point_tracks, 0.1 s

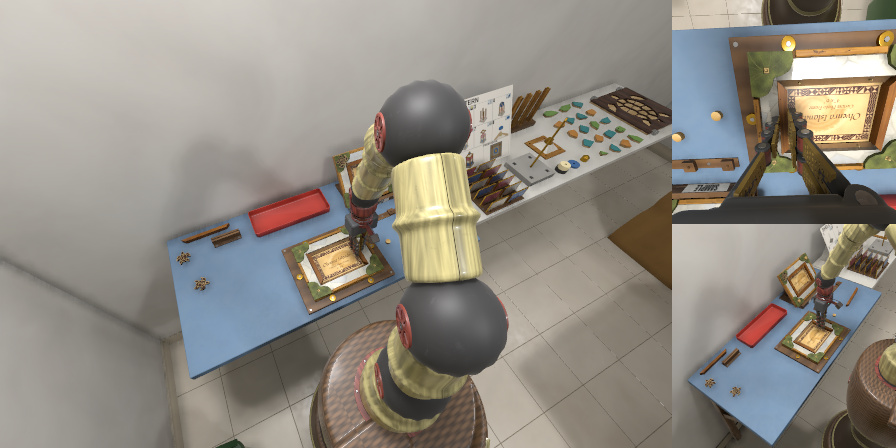R 76 79 989, 0 58 81, -90 35 -26, 12. Base. Camera 899, 0 -58 -81
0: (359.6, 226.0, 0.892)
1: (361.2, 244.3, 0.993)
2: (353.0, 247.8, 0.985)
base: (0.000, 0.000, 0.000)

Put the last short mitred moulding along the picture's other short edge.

0: (359.4, 226.3, 0.893)
1: (362.3, 244.0, 0.996)
2: (351.6, 248.6, 0.985)
